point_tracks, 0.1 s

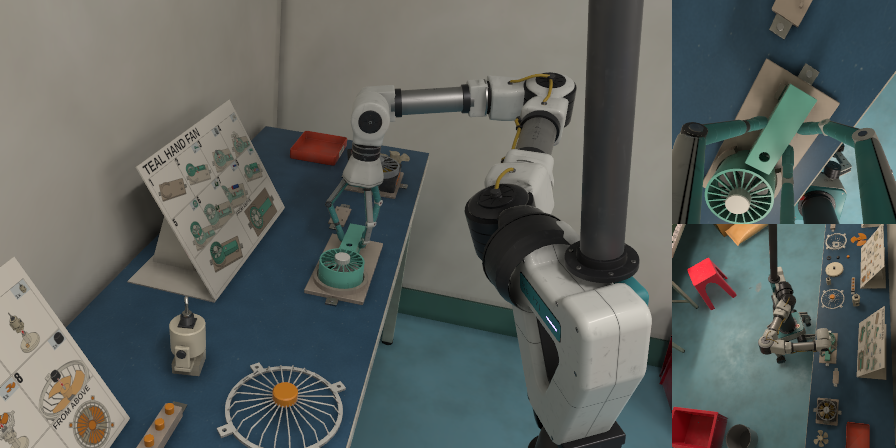R 44 34 1397, -8 86 50, 97 19 -16, 37, tips 0 -29 199, 16 16 198, -16 16 197. Base. Camera 760, 8 -87 -49
0: (360.3, 190.4, 1.337)
1: (342.3, 235.7, 1.402)
2: (367.1, 240.5, 1.393)
3: (0.000, -0.029, 0.199)
4: (0.016, 0.016, 0.198)
5: (-0.016, 0.016, 0.197)
base: (0.000, 0.000, 0.000)

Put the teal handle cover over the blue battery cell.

0: (360.3, 190.4, 1.337)
1: (345.3, 236.3, 1.401)
2: (364.2, 240.0, 1.394)
3: (0.000, -0.024, 0.199)
4: (0.019, 0.013, 0.199)
5: (-0.019, 0.014, 0.198)
